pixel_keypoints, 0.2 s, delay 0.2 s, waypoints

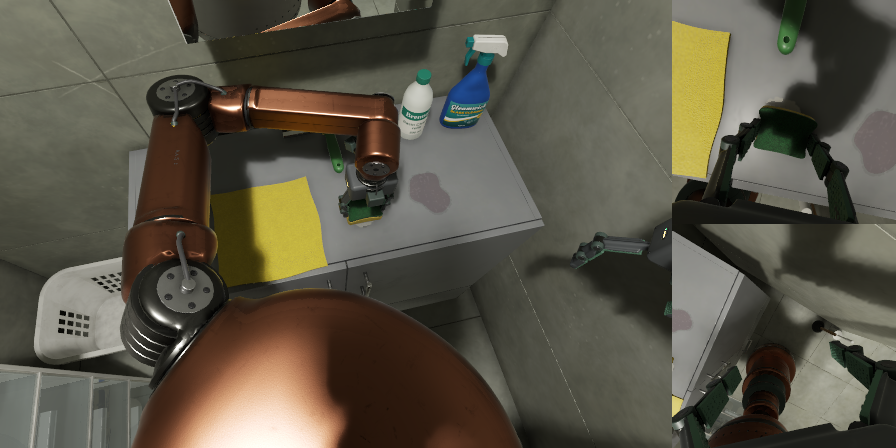R 462 100 599, 0 42 91, 85 48 -23, 138. L 67 -42 887, -2 32 95, 98 -19 8, 78. Camera 820, 0 -42 -91

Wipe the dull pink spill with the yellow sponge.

R843553500 L537468479549491482512501482
